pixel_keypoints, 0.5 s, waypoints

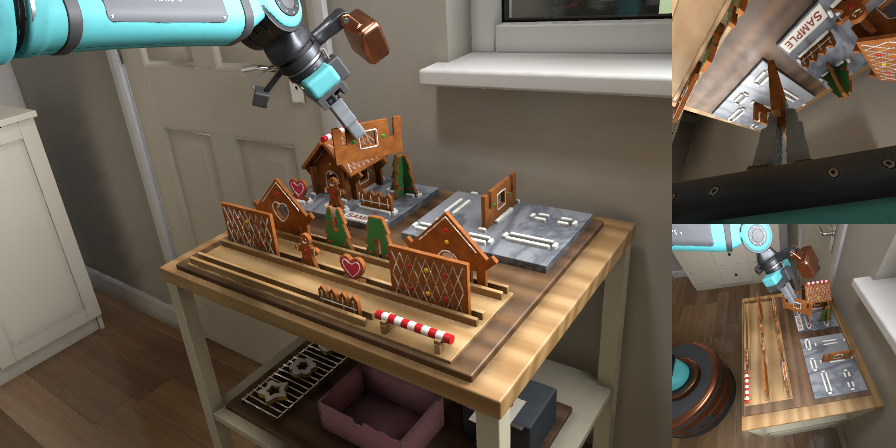R 30 -150 955, 58 66 47, -28 -37 88, 7. Camera 482, -13 -90 -42

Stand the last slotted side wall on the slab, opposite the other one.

R563331531597410557587406547
